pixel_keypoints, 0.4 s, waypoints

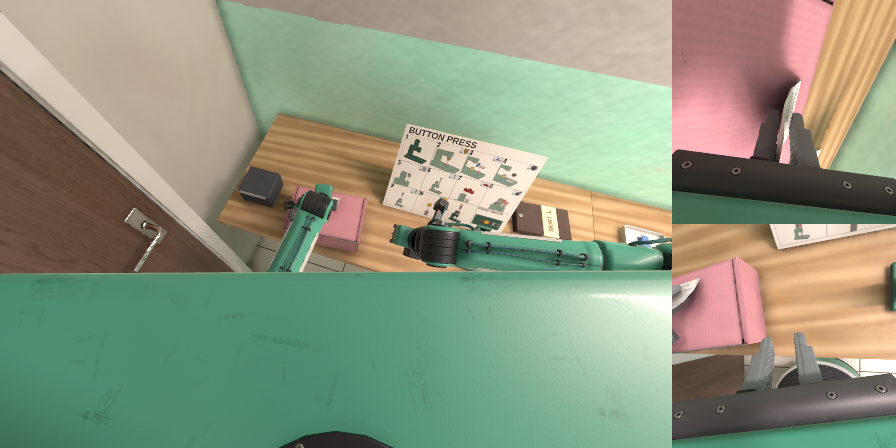R 180 33 765, -12 -5 99, 96 26 13, 22. L -30 -77 922, 11 -16 98, 15 -97 -17, 13. Base. Camera 1695, 0 -43 -90

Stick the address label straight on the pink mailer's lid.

R582523499557514499571519499 L485467521492456518490469518 B500500500
